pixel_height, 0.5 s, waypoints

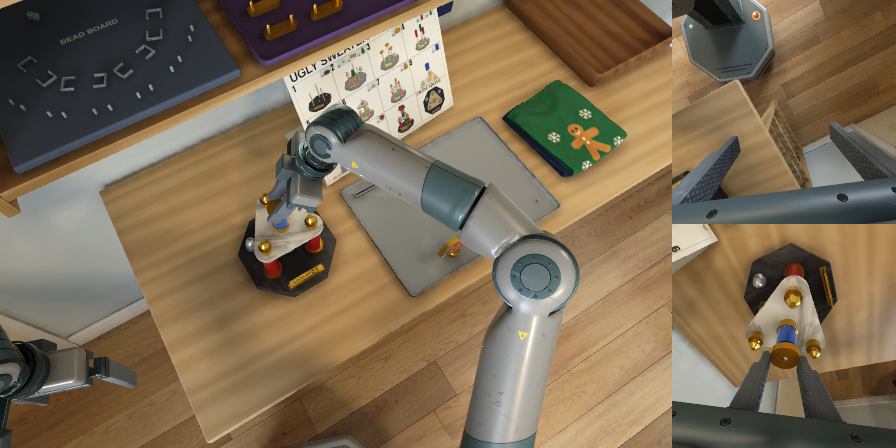R -124 828 423, -45 89 -2, 3 0 -100, 38. L -409 813 90, 0 100 0, -98 0 -19, 128. Base. Camera 1054, -1 91 42, 100 1 0

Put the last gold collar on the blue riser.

R274207220500500499462 L086387241500500500500 B500500500
